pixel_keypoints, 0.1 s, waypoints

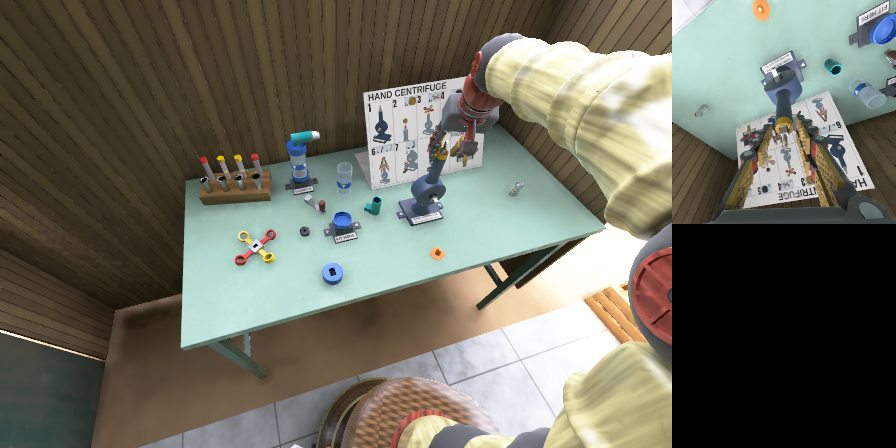R 269 -186 701, 6 20 98, -99 -11 8, 38. Base. Camera 710, 0 -58 -81

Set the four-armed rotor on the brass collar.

R626344492620386493595383493 B500500500
